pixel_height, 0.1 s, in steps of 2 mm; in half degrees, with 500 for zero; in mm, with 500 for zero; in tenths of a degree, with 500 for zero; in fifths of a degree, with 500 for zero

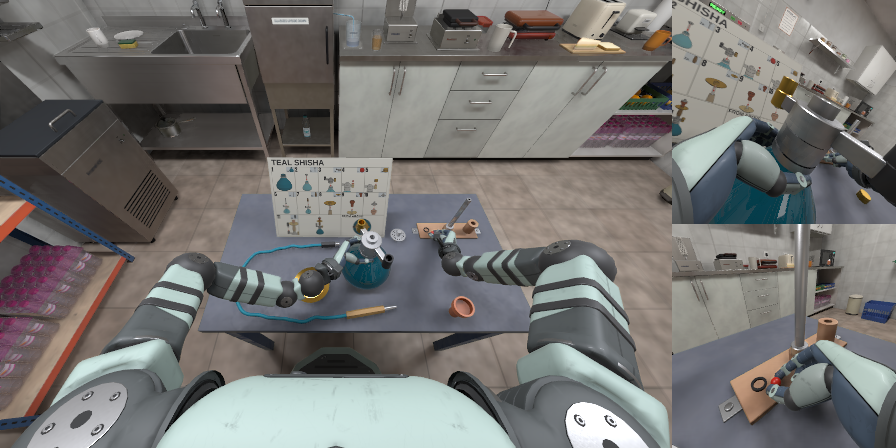R 368 716 457, -37 63 68, 88 0 48, 3, tips 13 28 104, 13 50 105, 5 37 60, -8 34 53. L 98 613 325, 97 22 8, 9 0 -100, 51, tips 14 -10 104, 16 -69 105, 4 -77 105, -10 -86 102. Base. Head 0 55. Camera 1458, 0 82 57, 100 0 0

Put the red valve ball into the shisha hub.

R434229383500500500497t500504499i500497499m500500498r500500498 L367250423500500500485t498472494i502514498m500510499r500504501 B500500500
